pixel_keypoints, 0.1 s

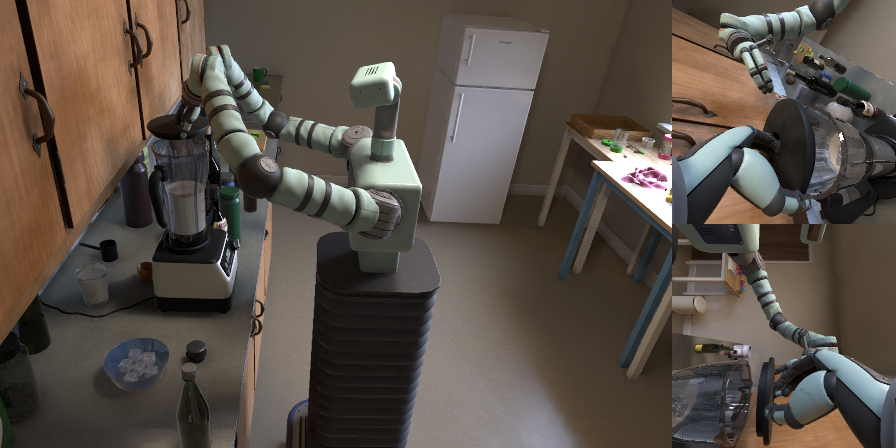R -374 -330 1441, -49 84 -23, 54 9 -84, 20, tips 12 23 105, 18 56 105, 3 56 105. L -389 -235 1313, -41 85 32, 38 48 -79, 49, tips 12 -8 104, 18 -68 105, 4 -71 105. Base. Camera 1036, 7 -86 -50

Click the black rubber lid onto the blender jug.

R389272500364322498368320502t500500500i500501500m500500500 L361294500348365504344354495t504457486i499529492m499517496 B500500500
